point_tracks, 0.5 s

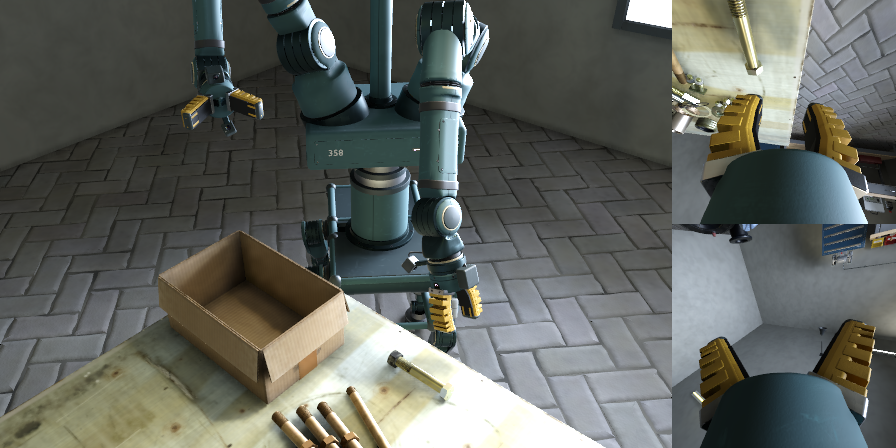R -203 -194 1156, 28 60 -75, 96 -19 21, 87. L 224 173 1160, 24 95 22, 78 -32 54, 46. Camera 933, -3 -82 -57
0: (214.6, 88.0, 1.246)
1: (194.0, 121.1, 1.145)
2: (252.5, 112.2, 1.167)
10: (444.1, 256.0, 1.134)
11: (469.3, 310.2, 1.178)
12: (445.0, 324.6, 1.143)

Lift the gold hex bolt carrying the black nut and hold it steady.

0: (214.6, 88.0, 1.246)
1: (194.0, 121.1, 1.145)
2: (252.6, 112.2, 1.167)
10: (410.4, 291.4, 1.112)
11: (432.6, 338.6, 1.176)
12: (411.2, 357.4, 1.139)
